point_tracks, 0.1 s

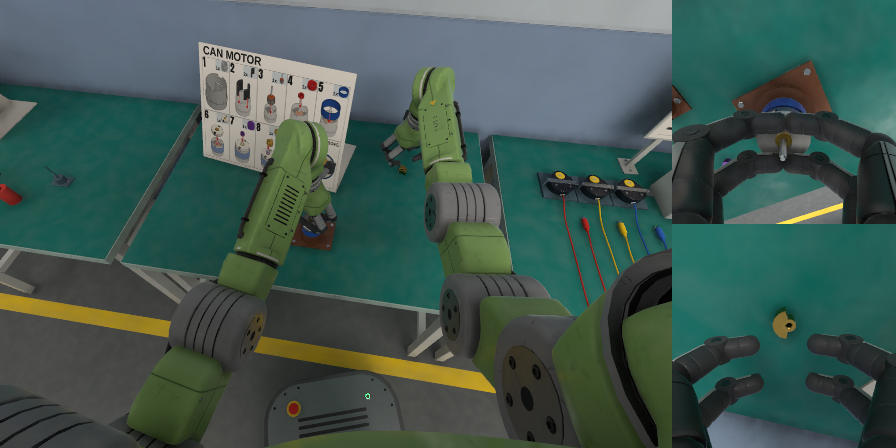R 189 -188 881, -6 38 92, -95 27 -17, 36, tips 18 -26 131, 18 26 131, -18 26 131, -18 -26 131. L -58 -6 746, 0 51 86, 80 52 -31, 0, tips 19 7 127, 18 -6 127, -18 -7 126, -18 7 126. Base. Camera 692, 0 -53 -85
0: (414.3, 128.8, 0.771)
1: (410.8, 154.4, 0.886)
2: (392.9, 159.0, 0.877)
3: (0.018, -0.026, 0.131)
4: (0.018, 0.026, 0.131)
5: (-0.018, 0.026, 0.131)
6: (-0.018, -0.026, 0.131)
10: (306.6, 190.4, 0.643)
11: (314.0, 222.7, 0.743)
12: (307.6, 218.4, 0.749)
13: (0.019, 0.007, 0.127)
14: (0.018, -0.006, 0.127)
15: (-0.018, -0.007, 0.126)
16: (-0.018, 0.007, 0.126)
base: (0.000, 0.000, 0.000)

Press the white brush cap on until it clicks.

0: (414.1, 128.5, 0.772)
1: (410.7, 154.3, 0.887)
2: (392.7, 158.8, 0.878)
4: (0.018, 0.026, 0.130)
5: (-0.018, 0.025, 0.131)
10: (306.7, 194.9, 0.654)
11: (313.7, 226.7, 0.753)
12: (307.3, 222.5, 0.760)
13: (0.019, 0.004, 0.127)
14: (0.018, -0.001, 0.126)
15: (-0.018, -0.002, 0.126)
16: (-0.018, 0.002, 0.126)
